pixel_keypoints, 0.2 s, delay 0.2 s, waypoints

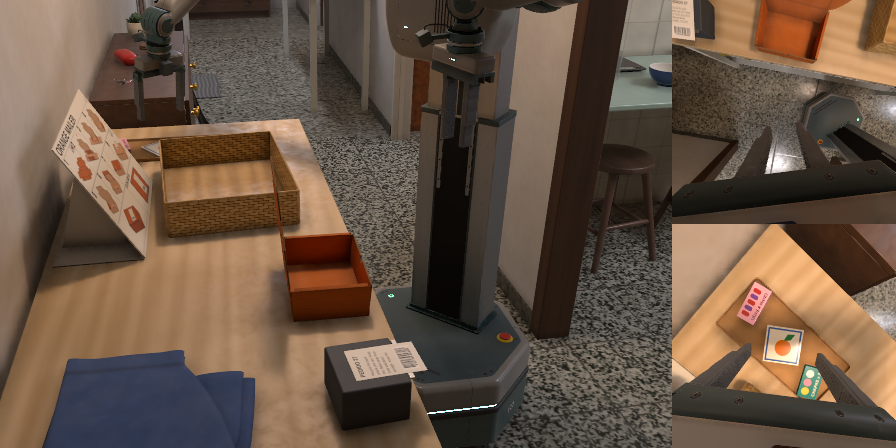R -504 -326 2107, -10 84 53, 71 -31 63, 118. L 233 -170 1412, -1 89 45, -49 -39 78, 44. Base. Camera 788, 0 -89 -45

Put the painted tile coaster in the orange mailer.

R327314517308380517348363517 L624276500 B500499500
